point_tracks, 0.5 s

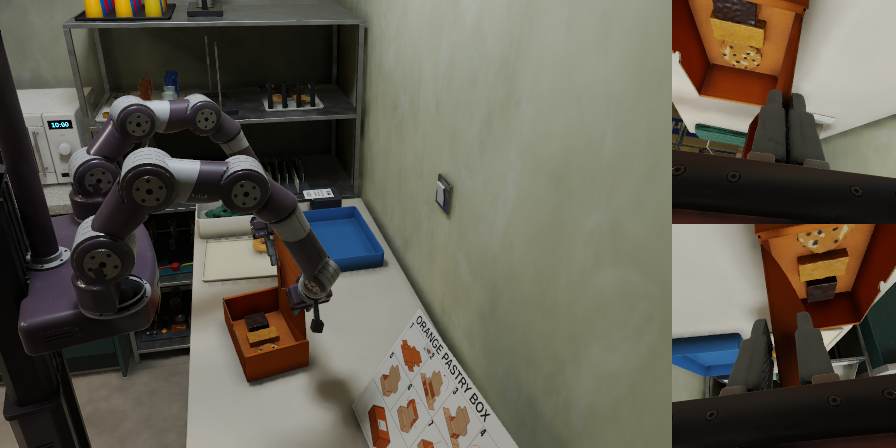R -87 206 1324, -25 44 86, -91 18 -36, 24. L -168 104 1505, 22 97 -8, 91 -18 37, 7. Base. Camera 1803, 2 -88 -48
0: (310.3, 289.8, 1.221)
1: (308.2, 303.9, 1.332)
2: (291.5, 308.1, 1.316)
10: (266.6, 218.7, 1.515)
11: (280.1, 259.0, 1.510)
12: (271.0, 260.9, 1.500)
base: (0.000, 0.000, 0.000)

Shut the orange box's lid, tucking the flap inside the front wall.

0: (321.0, 277.5, 1.182)
1: (316.8, 296.5, 1.288)
2: (304.1, 299.6, 1.276)
10: (266.7, 218.8, 1.514)
11: (279.2, 259.3, 1.508)
12: (272.4, 260.8, 1.501)
